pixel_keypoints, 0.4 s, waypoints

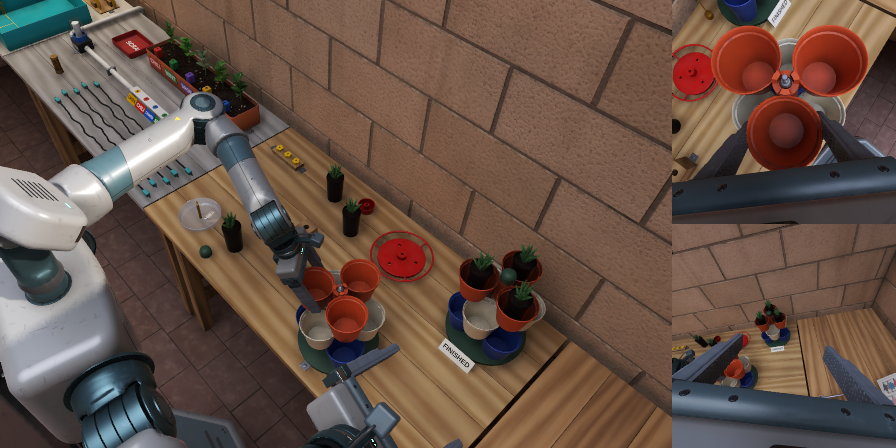R 106 225 707, 56 -8 82, 53 80 -29, 128. L -44 161 1348, 37 64 68, -13 76 -64, 97. Base. Camera 1340, 2 -65 -76

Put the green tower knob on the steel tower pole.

R534815500549686500615838500 L461554501477636493486561508 B500500500
